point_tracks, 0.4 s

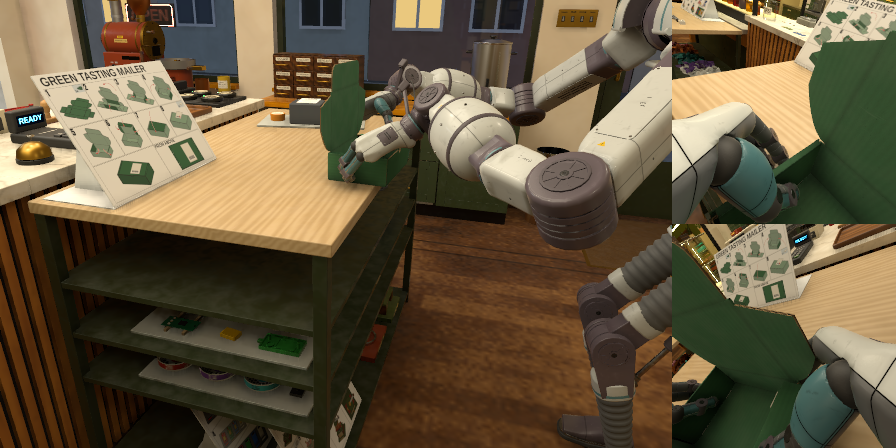R 96 -256 1403, 0 83 -55, -98 10 15, 84, tips 24 5 153, 30 110 155, 6 110 154. L 42 -134 1216, -40 47 79, 74 -34 58, 13, tips 25 -42 152, 30 -78 154, 6 -73 151. Base. Camera 1240, 1 -92 -39
0: (367.2, 103.4, 1.470)
1: (387.0, 130.5, 1.395)
2: (350.6, 135.2, 1.411)
3: (0.024, 0.005, 0.153)
4: (0.030, 0.110, 0.155)
5: (0.006, 0.110, 0.154)
10: (374.6, 139.2, 1.122)
11: (356.9, 166.8, 1.225)
12: (347.2, 170.5, 1.206)
13: (0.025, -0.042, 0.152)
14: (0.030, -0.078, 0.154)
15: (0.006, -0.073, 0.151)
base: (0.000, 0.000, 0.000)

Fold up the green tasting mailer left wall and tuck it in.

0: (367.4, 107.7, 1.473)
1: (383.8, 136.3, 1.402)
2: (352.5, 139.1, 1.414)
3: (0.002, 0.016, 0.151)
10: (380.0, 141.9, 1.140)
11: (357.0, 171.6, 1.233)
12: (347.5, 172.5, 1.212)
13: (0.022, -0.041, 0.152)
14: (0.030, -0.073, 0.154)
15: (0.006, -0.076, 0.153)
